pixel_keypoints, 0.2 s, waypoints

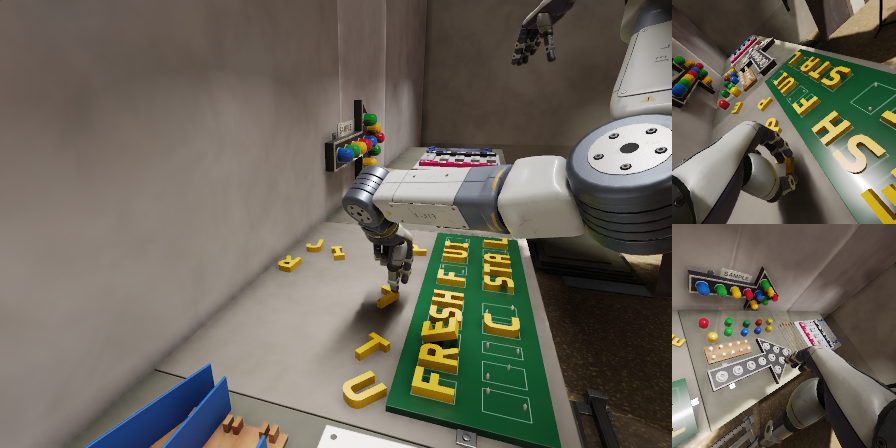R 486 -408 931, 3 94 35, -25 -33 91, 96, tips 15 -12 123, 21 106 124, 4 106 125, -13 107 122, -28 104 102. L 118 109 723, 3 94 34, -42 32 -85, 21, tips 15 -29 124, 24 -65 125, 6 -65 125, -10 -40 67, -22 -39 60. Base. Camera 413, -3 -94 -34

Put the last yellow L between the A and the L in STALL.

R702170501712249500678255500 L555490545548581544561569540t500500500i500500500m500500500r500500500l500500500 B500500500
